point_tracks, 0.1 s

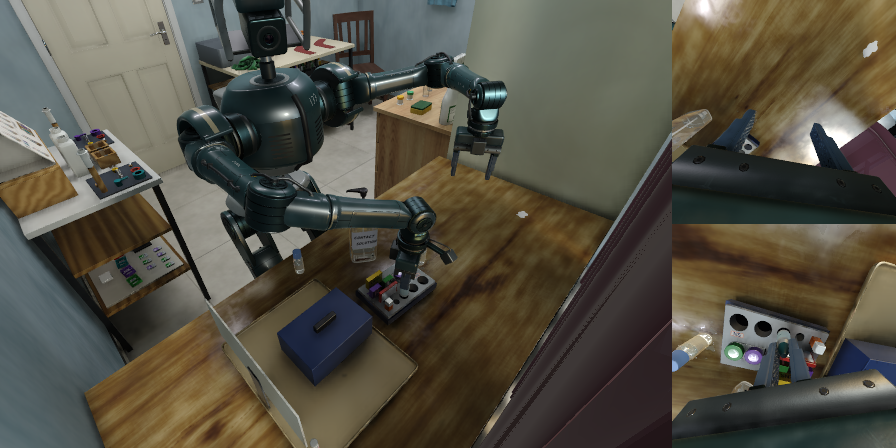R 172 141 840, 2 77 64, -37 60 -71, 14. L 366 -140 928, 5 76 64, 96 15 -25, 78. Base. Camera 744, -5 -76 -65
0: (410.8, 244.9, 0.763)
1: (406.3, 275.2, 0.853)
2: (403.2, 285.3, 0.828)
10: (479.3, 130.2, 0.851)
11: (488.7, 173.6, 0.916)
12: (450.8, 169.7, 0.940)
base: (0.000, 0.000, 0.000)

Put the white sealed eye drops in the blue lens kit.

0: (410.3, 246.6, 0.768)
1: (405.8, 276.7, 0.857)
2: (402.8, 286.4, 0.833)
10: (479.3, 130.2, 0.851)
11: (488.7, 173.6, 0.916)
12: (450.8, 169.6, 0.940)
